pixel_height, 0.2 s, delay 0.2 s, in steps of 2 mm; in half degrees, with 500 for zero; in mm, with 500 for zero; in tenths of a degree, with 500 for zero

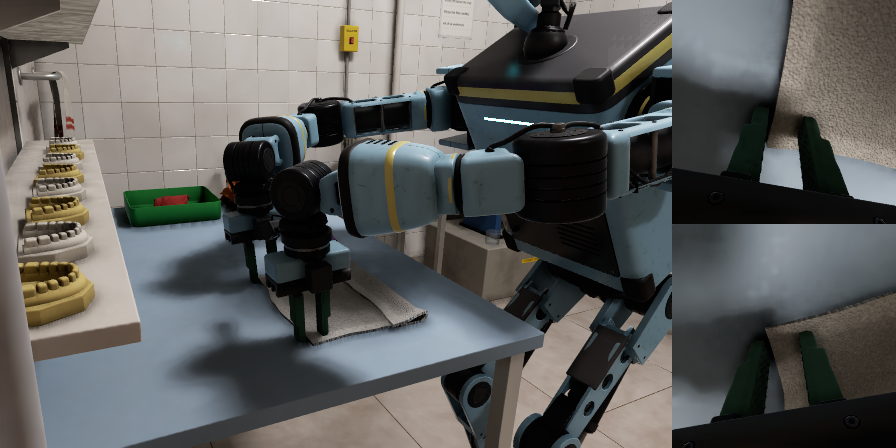R -122 354 866, 11 99 -2, 89 -9 45, 26. L -25 355 662, 6 100 3, 88 -7 47, 25. Base. Camera 1129, 1 28 96, 100 -3 0

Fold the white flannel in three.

R265273387500500500488 L313328387500500500488
